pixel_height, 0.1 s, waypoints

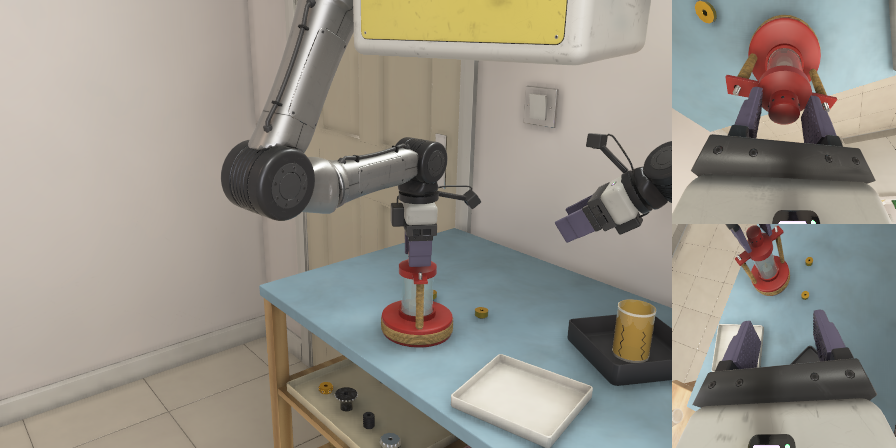R 380 360 1004, -70 58 42, 51 0 86, 66. L 136 442 1088, 0 100 0, 2 0 -100, 50. Base. Camera 598, -1 33 94, 100 3 0

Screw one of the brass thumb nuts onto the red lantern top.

R572221239500500500500 L417252157501501500502 B500500500
